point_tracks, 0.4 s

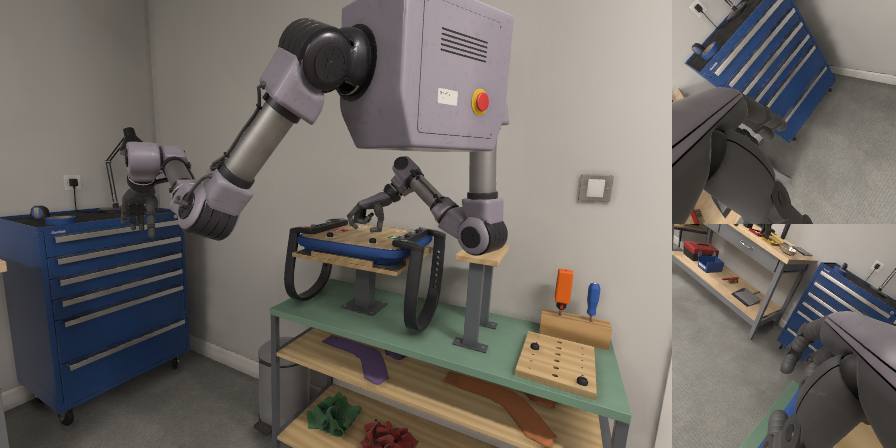R 86 23 1151, -22 98 2, -96 -21 20, 22, tips 15 21 108, 23 72 110, 5 44 74, -11 40 66, -27 37 59. L -518 15 1012, -2 99 17, 56 15 -81, 96, tips 15 12 123, 26 -105 124, 5 -106 125, -16 -106 122, -40 -102 103. Base. Camera 1263, 2 -99 -17
0: (370.6, 193.0, 1.149)
1: (368.8, 231.8, 1.147)
2: (355.9, 228.9, 1.155)
3: (0.015, 0.021, 0.108)
4: (0.023, 0.072, 0.110)
5: (0.005, 0.044, 0.074)
6: (-0.011, 0.040, 0.066)
7: (-0.027, 0.037, 0.059)
10: (144.5, 185.0, 0.991)
11: (150.6, 232.1, 0.964)
12: (144.6, 225.2, 1.059)
13: (0.015, 0.012, 0.123)
14: (0.026, -0.105, 0.124)
15: (0.005, -0.106, 0.125)
16: (-0.016, -0.106, 0.122)
17: (-0.040, -0.102, 0.103)
base: (0.000, 0.000, 0.000)

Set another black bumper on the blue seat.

0: (378.0, 208.9, 1.072)
1: (369.5, 249.6, 1.060)
2: (356.0, 244.2, 1.064)
10: (144.5, 185.0, 0.991)
11: (150.7, 232.2, 0.964)
12: (144.6, 225.3, 1.059)
